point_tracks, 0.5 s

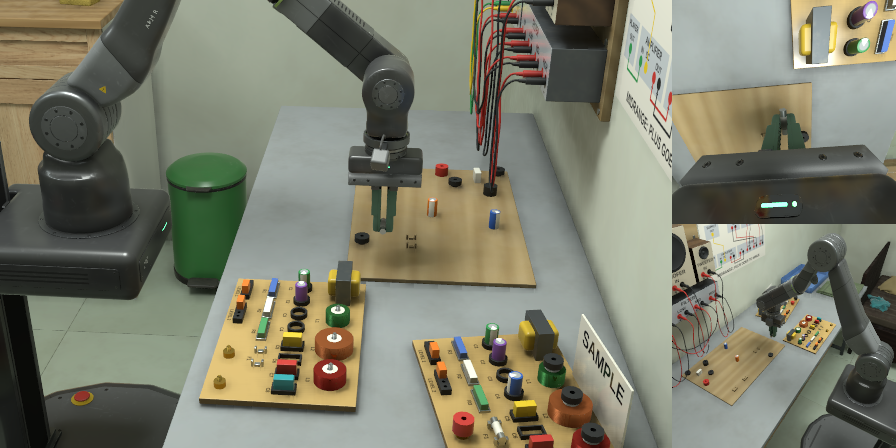R 74 -2 1421, -1 89 46, -100 -4 5, 9. Base. Camera 735, 1 -89 -46
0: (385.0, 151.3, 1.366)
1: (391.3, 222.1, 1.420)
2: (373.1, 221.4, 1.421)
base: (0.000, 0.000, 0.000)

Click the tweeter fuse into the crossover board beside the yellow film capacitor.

0: (328.1, 185.9, 1.252)
1: (336.5, 261.5, 1.306)
2: (318.0, 260.7, 1.308)
